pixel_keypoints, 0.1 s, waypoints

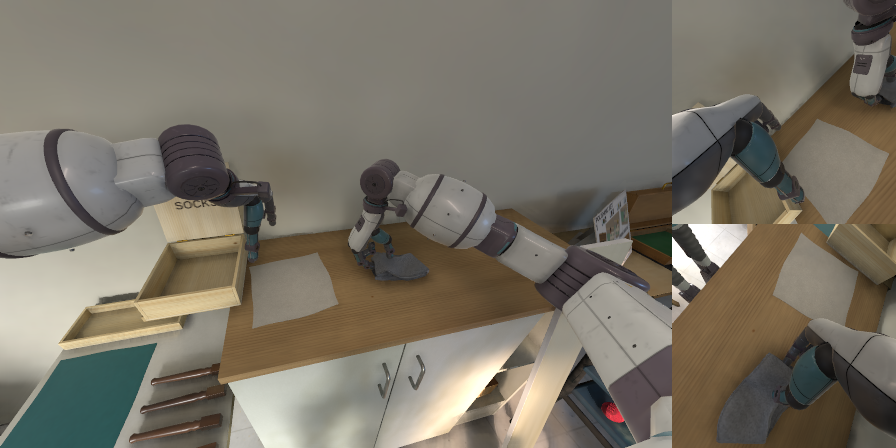R 129 105 713, 51 65 56, -84 51 18, 25, tips 21 27 153, 22 90 155, 9 55 92. L -173 27 573, 0 81 58, -10 58 -81, 76, tips 21 7 153, 21 -124 155, 9 -54 93. Camera 537, 0 -82 -57

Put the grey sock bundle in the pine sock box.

R519492456547528459531540461t500496500i499503500m500500500 L417448501421533506433499496t500500500i500500500m500500500
